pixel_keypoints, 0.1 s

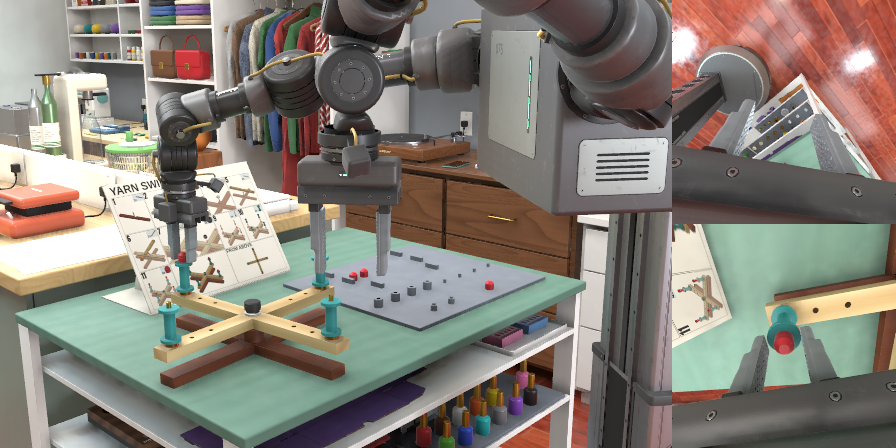R -309 62 1628, 1 97 24, 80 14 -58, 35. L 17 44 922, 1 97 24, -99 -3 16, 60. Base. Camera 600, -1 -97 -24

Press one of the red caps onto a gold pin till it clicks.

R344458500338541500357547500 L513402500 B500500500
